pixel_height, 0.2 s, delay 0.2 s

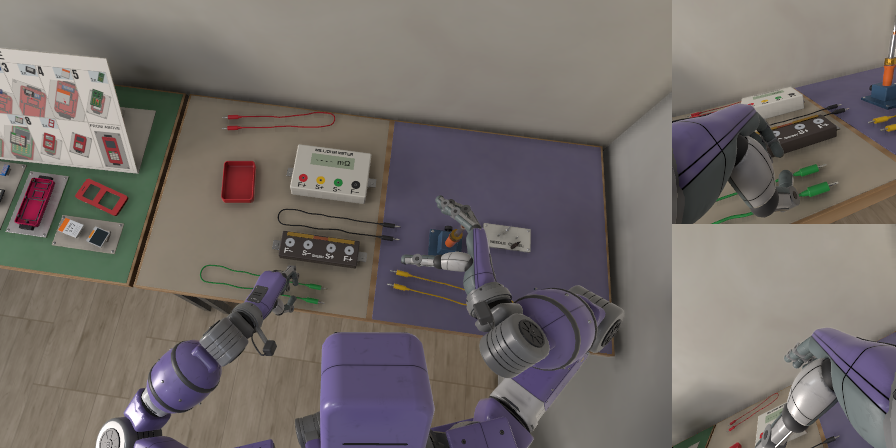R 154 705 234, -75 42 50, 54 -4 84, 96, tips 15 -12 123, 21 106 124, 4 106 125, -13 107 122. L -84 1015 193, 47 87 14, -16 24 -96, 10, tips 18 -29 107, 18 -64 108, 6 -44 74, -10 -40 66. Base. Camera 1068, 1 94 33, 100 -1 0

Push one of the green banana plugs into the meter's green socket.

L297292051497502500501t500500500i500500500m500500501r500499501 B500500500
